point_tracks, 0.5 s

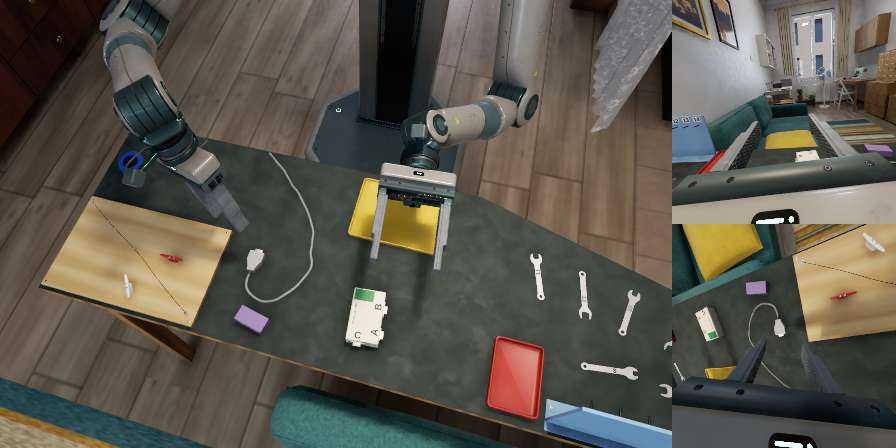R -199 -15 894, 29 60 75, -73 -36 58, 65. L 112 58 790, -20 88 -42, -98 -17 10, 90. Camera 900, -4 -46 -89
0: (193.6, 170.6, 0.805)
1: (241.0, 223.3, 0.870)
2: (213.2, 207.1, 0.919)
10: (413.6, 195.3, 0.840)
11: (370.7, 252.9, 0.795)
12: (437.9, 265.0, 0.784)

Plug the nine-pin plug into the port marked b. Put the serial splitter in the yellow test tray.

0: (237.7, 197.6, 0.818)
1: (265.3, 248.0, 0.901)
2: (227.5, 236.2, 0.918)
10: (388.8, 199.2, 0.856)
11: (348.0, 260.9, 0.872)
12: (409.1, 271.2, 0.858)
